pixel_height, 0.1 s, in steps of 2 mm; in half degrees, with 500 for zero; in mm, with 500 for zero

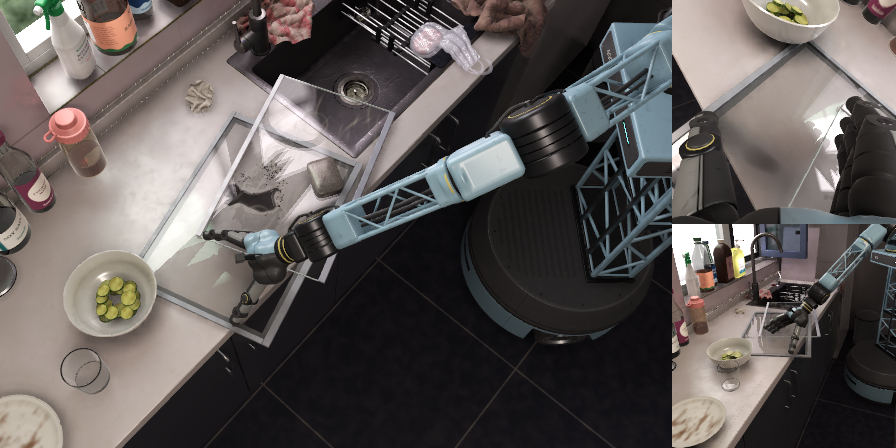R -189 1427 570, -72 69 -2, -22 -20 96, 152, tips 0 -102 172, 30 90 178, 0 90 178, -30 90 178. Camera 2289, 3 90 44, 100 -3 0

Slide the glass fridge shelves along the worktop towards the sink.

R227273432502501498500t500504502i500500500m500500500r500500500
